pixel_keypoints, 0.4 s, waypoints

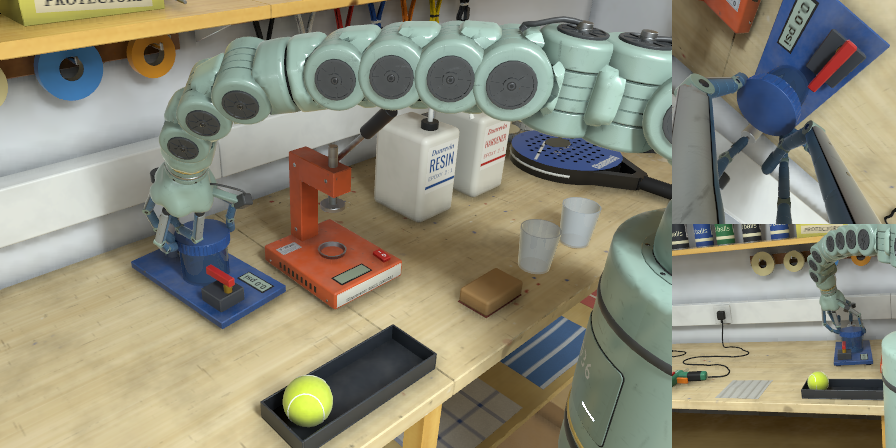R -262 27 1034, -26 54 80, -87 23 -43, 60, tips 0 -90 189, -33 11 144, 6 8 192, -5 7 192, -62 -20 192. Camera 638, 1 -87 -49

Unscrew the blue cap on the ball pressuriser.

R350462500363516497325532501t500533503i500500500m489485492r512484491l500500500
